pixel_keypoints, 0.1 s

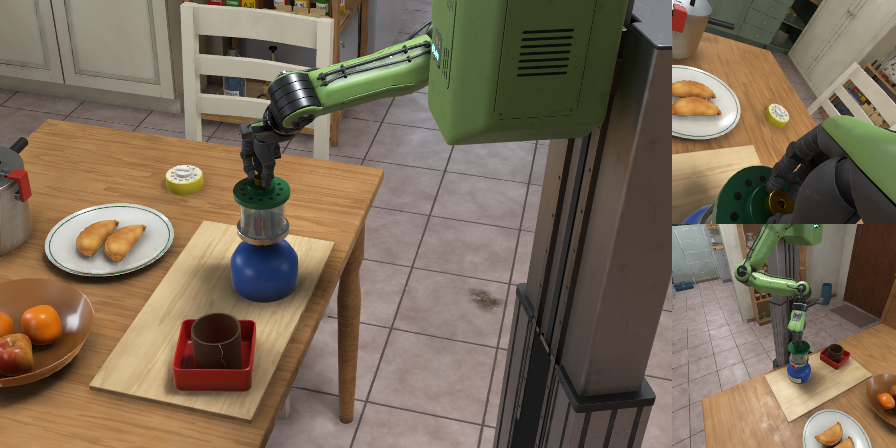R -127 -81 1611, -1 82 57, -45 -52 73, 15, tips 14 32 124, 27 62 124, 7 63 125, -10 41 61. Base. Camera 1086, 1 -83 -56

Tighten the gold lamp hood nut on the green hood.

R423338504426435506424427500t506535484i494484494m498484493r500500498 B500500500
